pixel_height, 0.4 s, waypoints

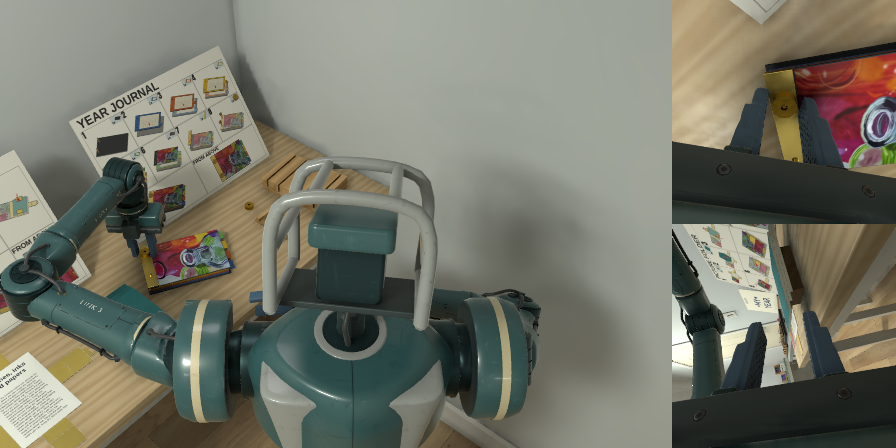R -146 1007 848, -99 17 -2, 17 98 6, 34. L -408 1034 1019, 0 100 0, 100 0 -3, 28. Base. Camera 1071, 0 68 73, 100 0 0

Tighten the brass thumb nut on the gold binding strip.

R258303064 L143249040500500500500 B500500500
